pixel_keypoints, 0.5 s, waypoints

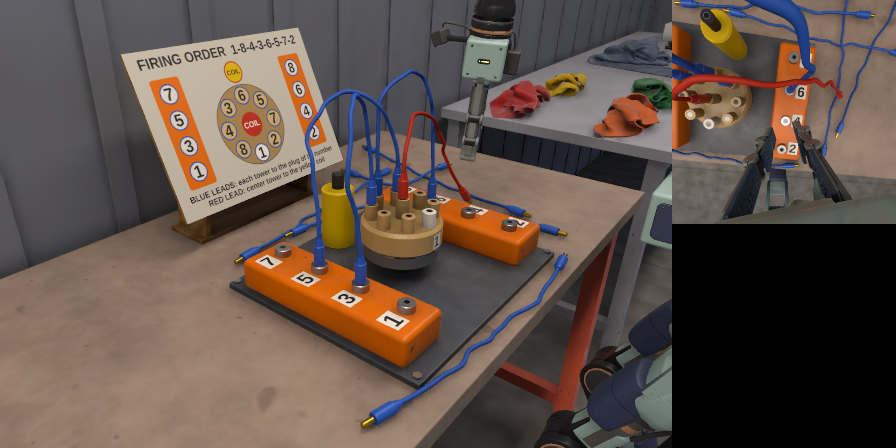R 231 -138 963, -4 85 52, 31 -48 82, 32. Base. Camera 1311, 0 -89 -45

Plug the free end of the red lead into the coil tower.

R653278640651376627639364624 B500500500
